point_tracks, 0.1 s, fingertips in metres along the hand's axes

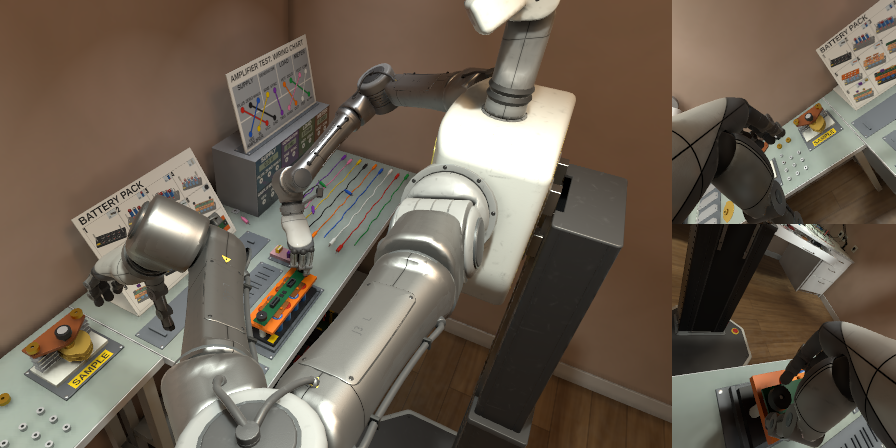R -90 113 1325, -7 78 62, 30 61 -73, 22, tips 14 24 134, 16 78 135, 7 47 80, -11 44 71. L -306 127 765, -6 78 62, 89 33 -33, 104, tips 9 10 133, 25 -112 135, 7 -113 135, -11 -113 131. Base. Camera 1013, 5 -78 -62
0: (303.2, 230.4, 1.250)
1: (300.1, 259.3, 1.340)
2: (303.9, 269.7, 1.309)
3 thumb: (0.014, 0.024, 0.134)
4 index: (0.016, 0.078, 0.135)
5 middle: (0.007, 0.047, 0.080)
6 ring: (-0.011, 0.044, 0.071)
10: (124.5, 246.0, 0.691)
11: (171.0, 319.0, 0.744)
12: (111.5, 289.0, 0.785)
13 thumb: (0.009, 0.010, 0.133)
14 index: (0.025, -0.112, 0.135)
15 middle: (0.007, -0.113, 0.135)
16 ring: (-0.011, -0.113, 0.131)
base: (0.000, 0.000, 0.000)

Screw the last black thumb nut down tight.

0: (302.3, 230.6, 1.249)
1: (296.6, 260.9, 1.334)
2: (307.0, 268.7, 1.313)
4 index: (0.016, 0.077, 0.135)
5 middle: (0.006, 0.047, 0.080)
6 ring: (-0.011, 0.044, 0.070)
10: (123.7, 246.5, 0.691)
11: (170.4, 319.4, 0.745)
12: (110.9, 289.4, 0.785)
base: (0.000, 0.000, -0.001)
